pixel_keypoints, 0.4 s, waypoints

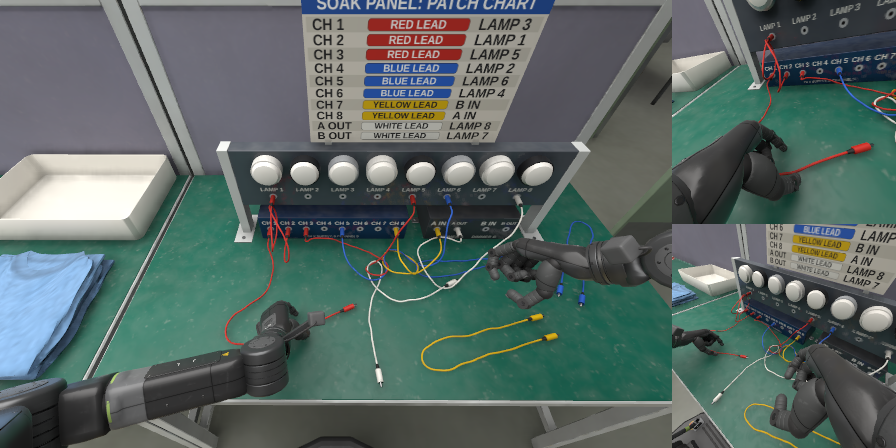R 275 110 524, -47 73 49, -31 -66 69, 13, tips 17 27 106, 17 67 108, 6 43 74, -10 40 66, -21 39 60. L -83 230 705, 35 45 82, 51 65 -57, 22, tips 20 -25 125, 17 -80 128, 7 -44 69, -10 -40 60, -21 -39 55. Base. Head 0 47. Camera 1486, 0 -68 -73

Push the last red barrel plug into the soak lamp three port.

R718521500668610497653582504t500500500i500500500m500500500r500500500l500500500 L439634507473670494460635514t495520501i498492499m500500495r500499496l500498497 B500500500
